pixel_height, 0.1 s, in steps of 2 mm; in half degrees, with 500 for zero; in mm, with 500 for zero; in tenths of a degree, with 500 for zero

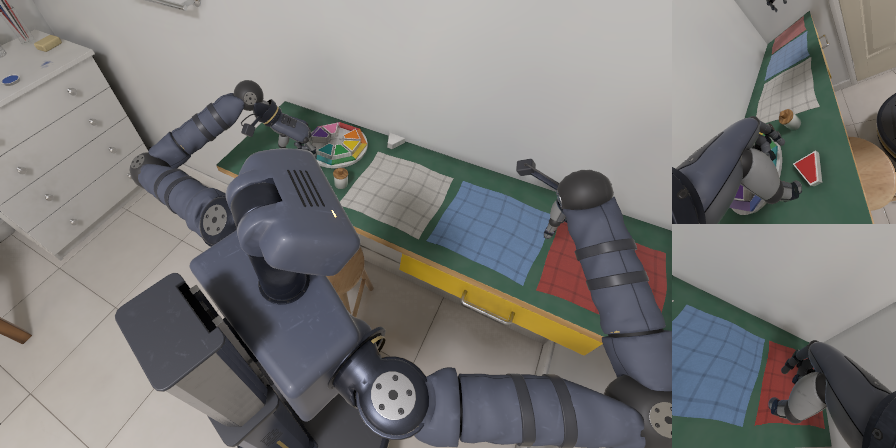R 434 645 466, 0 100 0, 74 0 67, 25, tips 15 19 125, 15 75 126, 7 44 74, -10 40 66, -21 39 60. L -136 732 791, 4 100 1, -99 4 13, 40, tips 15 -9 124, 15 -84 125, 6 -43 74, -10 -40 66, -22 -39 60. Base. Camera 1643, -4 80 60, 100 5 0

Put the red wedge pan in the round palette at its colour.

R555225499500500500501t500500500i500500500m500500499r500500500l500500500 L298165443499503500500t500500500i500500500m500500500r500500500l500500500 B500500500
